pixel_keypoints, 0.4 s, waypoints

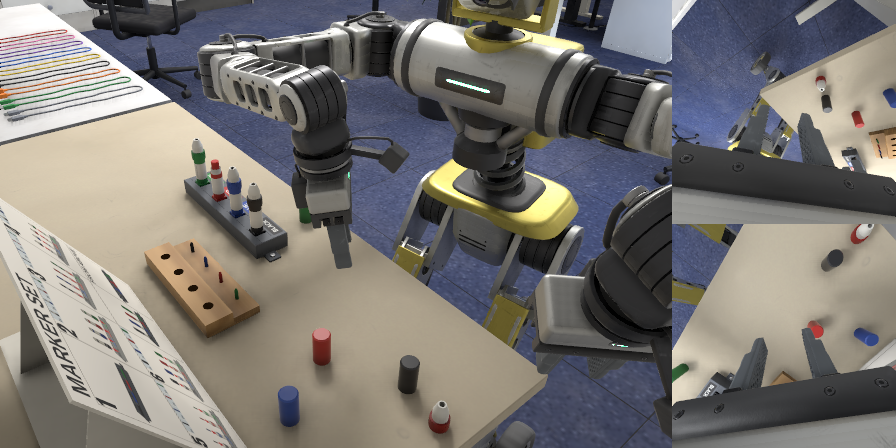R 9 30 731, 17 80 57, -1 58 -81, 42. L 215 126 506, 4 54 84, -99 -7 9, 35. Base. Camera 601, 1 -82 -57

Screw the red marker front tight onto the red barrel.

R561523389582621389572675383 L785622500702698500764707500 B500500500
